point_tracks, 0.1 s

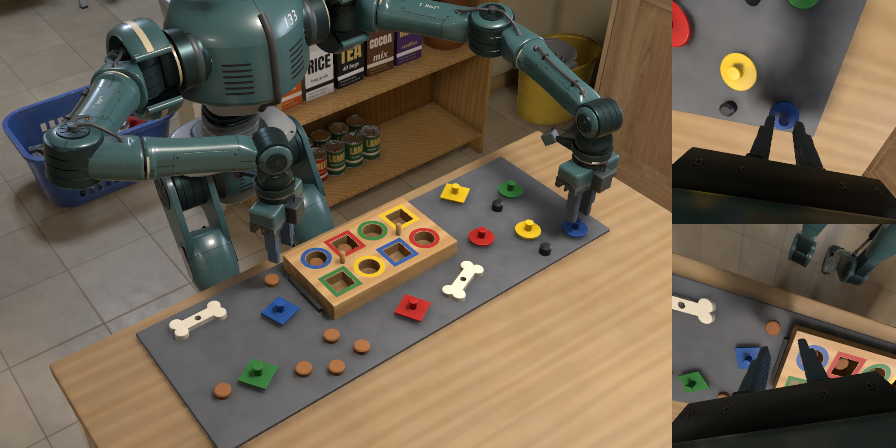R -98 41 1473, 2 75 66, 41 -61 68, 39. L 457 -23 1578, 2 76 65, 82 -38 43, 27. Base. Camera 1073, -2 -76 -65
0: (274.6, 193.1, 1.395)
1: (271.7, 256.8, 1.453)
2: (286.9, 235.7, 1.494)
10: (588.9, 158.9, 1.500)
11: (585.9, 206.0, 1.588)
12: (568.7, 215.3, 1.568)
base: (0.000, 0.000, 0.000)

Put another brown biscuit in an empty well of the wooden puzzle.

0: (264.6, 206.5, 1.404)
1: (263.0, 269.8, 1.461)
2: (276.3, 248.1, 1.503)
10: (588.9, 159.1, 1.500)
11: (586.0, 206.1, 1.588)
12: (568.8, 215.4, 1.568)
